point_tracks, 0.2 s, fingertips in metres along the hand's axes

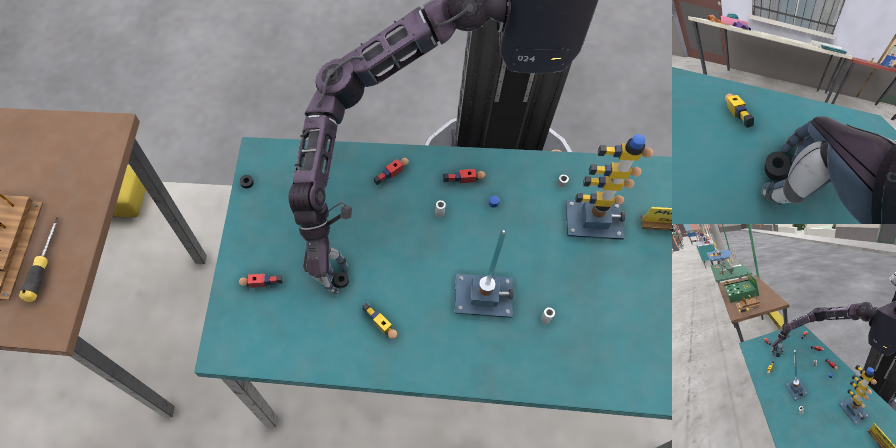R 8 119 1494, 51 52 68, -33 85 -41, 29, tips 13 10 105, 13 68 105, 5 36 63, -8 34 55, -18 33 50. Base. Camera 1394, -8 -45 -89
0: (309.4, 249.9, 1.412)
1: (342.4, 267.1, 1.504)
2: (335.1, 287.0, 1.484)
3 thumb: (0.013, 0.010, 0.105)
4 index: (0.013, 0.068, 0.105)
5 middle: (0.005, 0.036, 0.063)
6 ring: (-0.008, 0.034, 0.055)
7 little: (-0.018, 0.033, 0.050)
base: (0.000, 0.000, 0.000)

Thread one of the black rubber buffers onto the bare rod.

0: (309.3, 251.0, 1.411)
1: (341.7, 270.2, 1.500)
2: (336.3, 285.1, 1.485)
3 thumb: (0.013, 0.022, 0.105)
4 index: (0.013, 0.056, 0.105)
5 middle: (0.006, 0.036, 0.062)
